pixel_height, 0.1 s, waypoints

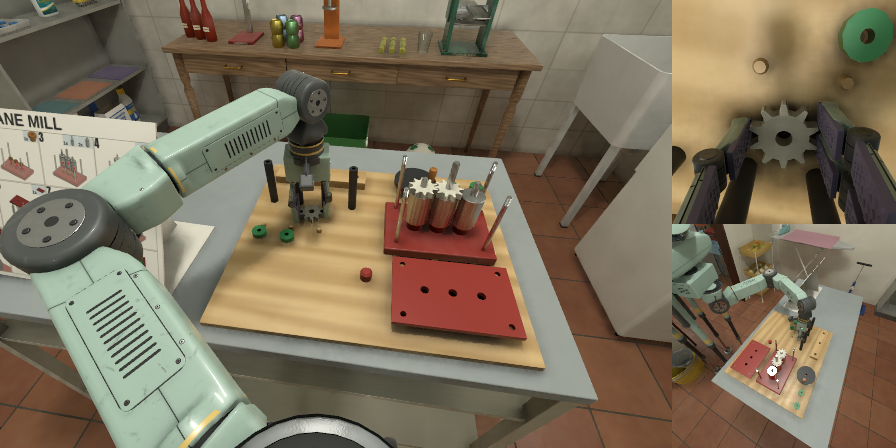R -53 460 508, 0 100 0, -100 0 -4, 49. Base. Head -10 45. Camera 492, 0 70 71, 100 0 0

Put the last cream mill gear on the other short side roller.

R310194075500500500490 B500500500 E501500
